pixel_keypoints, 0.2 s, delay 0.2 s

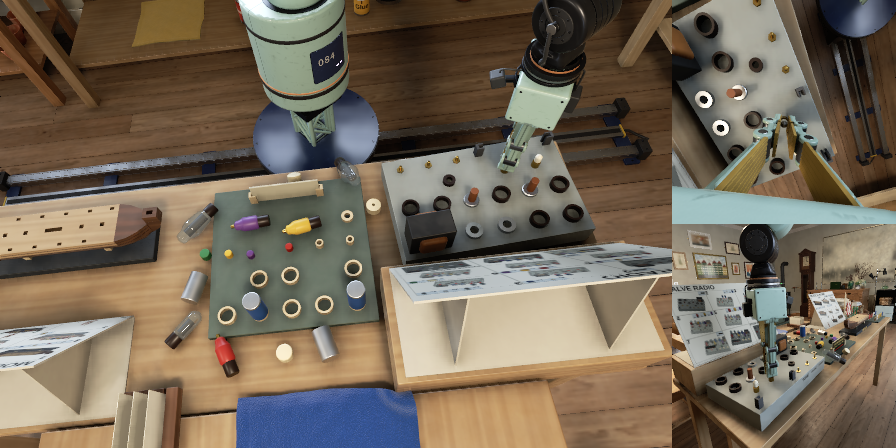R 356 -135 924, 7 47 88, 39 -82 41, 12. Base. Camera 880, -8 -47 -88

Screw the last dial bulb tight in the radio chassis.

R689341500670405504673395496 B500500500
